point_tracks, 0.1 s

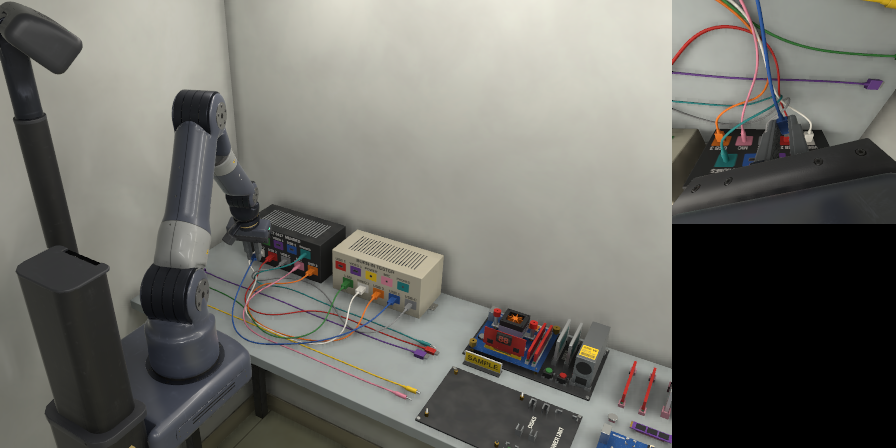R -226 86 1767, 5 73 68, -98 -9 17, 15. Base. Camera 1825, -1 -88 -48
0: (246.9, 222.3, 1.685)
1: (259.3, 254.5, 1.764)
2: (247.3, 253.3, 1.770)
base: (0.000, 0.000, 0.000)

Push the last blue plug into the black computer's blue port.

0: (260.6, 219.7, 1.697)
1: (271.6, 251.9, 1.775)
2: (265.1, 250.7, 1.781)
